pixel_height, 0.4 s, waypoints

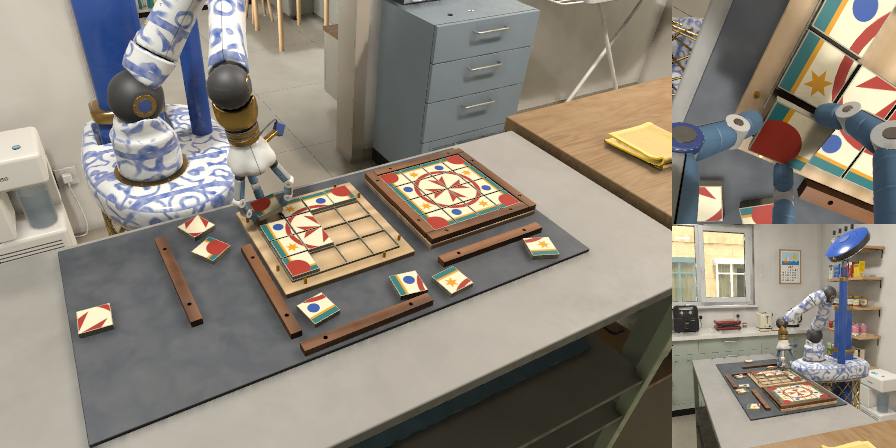R -133 619 881, 16 98 8, 44 0 -90, 51, tips 0 -27 146, 32 17 147, -32 18 147. Base. Camera 680, 1 61 79, 100 -1 0

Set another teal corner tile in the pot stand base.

R263205050499500499485t500501500i492499498m509499498 B500500500
